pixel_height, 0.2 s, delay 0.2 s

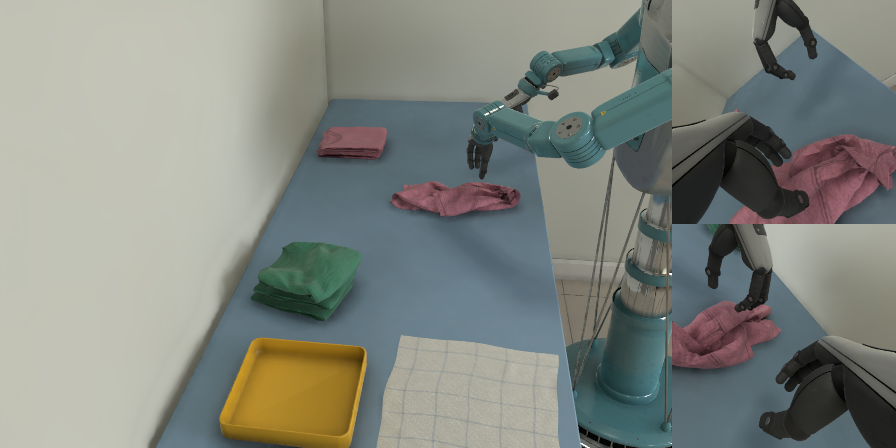R 456 824 1833, 1 100 0, -100 1 -3, 39, tips 15 20 125, 21 74 125, 4 74 125. L 354 847 1669, 0 100 1, 12 1 -99, 44, tips 15 -17 124, 21 -76 125, 4 -76 125. Base. Camera 966, -2 52 86, 100 4 0

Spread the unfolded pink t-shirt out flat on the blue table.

R503134142500500500499t500499500i500500500m500500500 L479176088499505500501t500500500i500500500m500500500
